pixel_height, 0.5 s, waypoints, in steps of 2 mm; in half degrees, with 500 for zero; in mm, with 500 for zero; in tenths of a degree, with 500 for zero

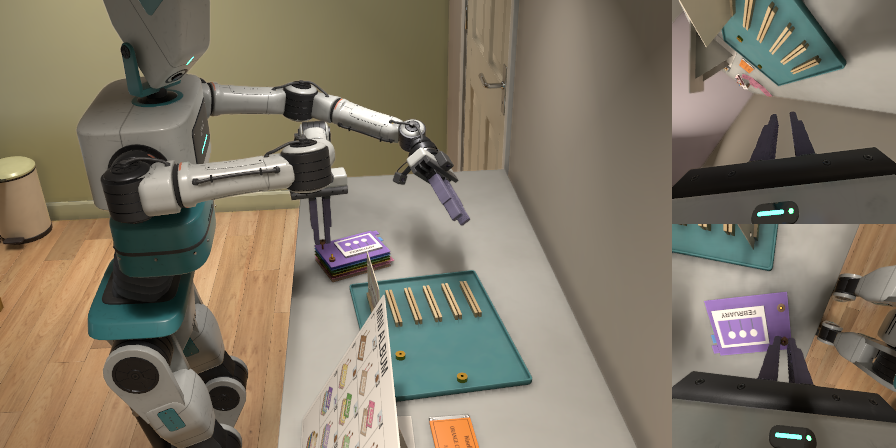R -82 870 1500, 0 100 -1, -99 0 -15, 14. L 223 774 1399, 31 38 -87, 59 64 49, 22. Base. Camera 1761, -3 49 87, 100 6 0

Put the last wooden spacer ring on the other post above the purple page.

R321239442500500500486 L458215493 B500500500
